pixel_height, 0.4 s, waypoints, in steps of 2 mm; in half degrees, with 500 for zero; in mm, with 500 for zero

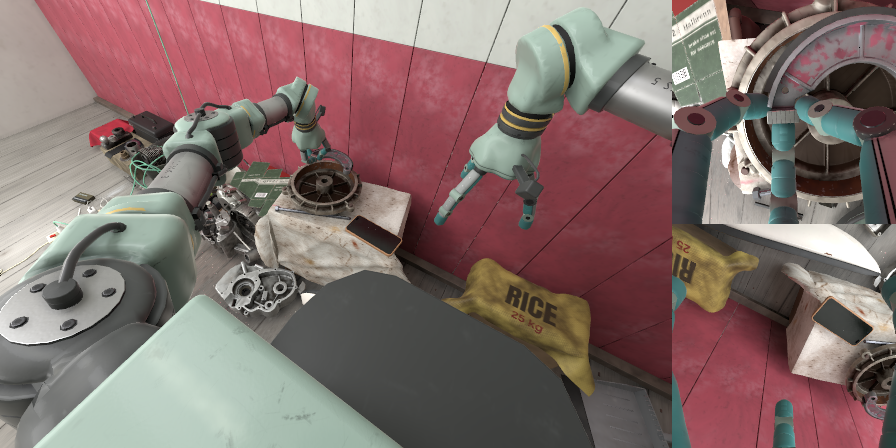R 254 363 350, 0 100 0, -83 0 56, 142, tips 0 -82 147, 71 41 147, -71 41 147. L -73 548 730, 5 95 30, 100 -8 6, 14, tips 0 18 146, 18 -9 146, -5 -4 145. Camera 1050, 0 77 64, 100 0 0

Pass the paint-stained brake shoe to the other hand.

R474201342502490499496t500508500i493496500m506496500 L314156252500500500486t500485493i478512487m514506491
